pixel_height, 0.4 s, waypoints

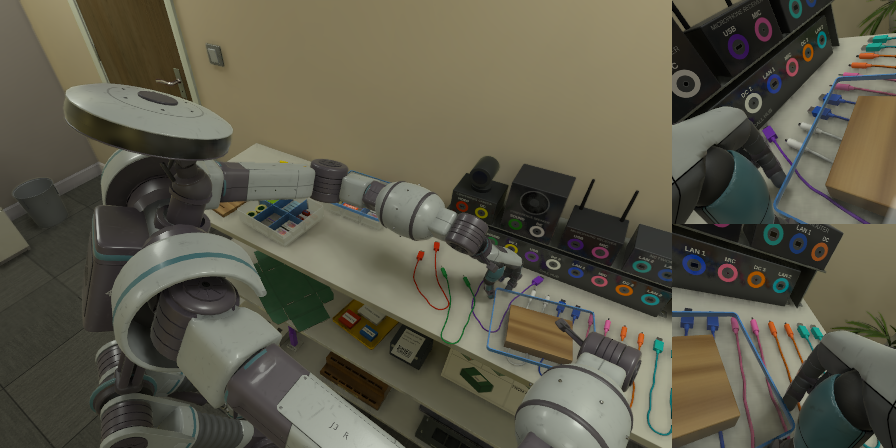R 556 908 490, -4 99 13, 94 -1 35, 19, tips 20 32 153, 22 88 155, 9 54 89. L 422 908 752, 7 99 -13, -92 1 -39, 21, tips 19 -29 153, 22 -87 155, 9 -54 93. Base. Camera 943, -3 65 76, 100 5 0

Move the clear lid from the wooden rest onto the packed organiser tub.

R595364066500499500485t501503500i501493499m500500493 L503283065500500500486t507497500i500500500m500500500 B500500500
